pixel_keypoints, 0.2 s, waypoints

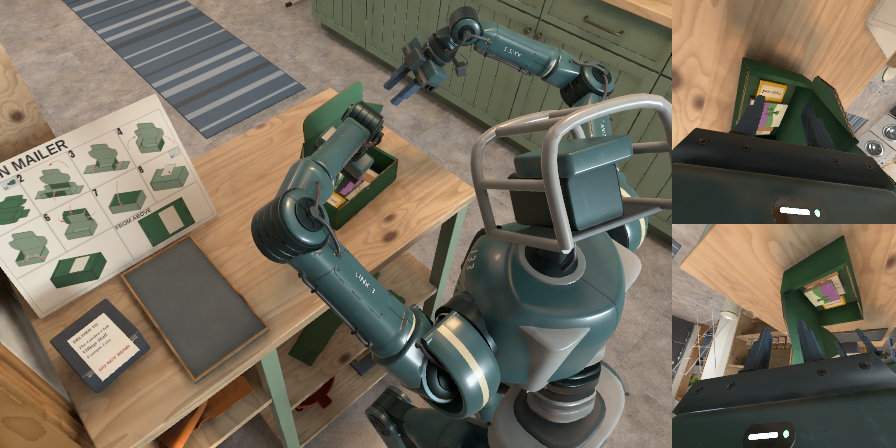R 131 -301 1163, -64 50 59, 32 87 -39, 36. L -13 -100 1088, -29 38 88, -77 -64 2, 52. Base. Camera 1761, -2 -63 -77

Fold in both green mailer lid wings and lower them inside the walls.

R595249500552289500560317500 L501404451474420460502442469 B500500500
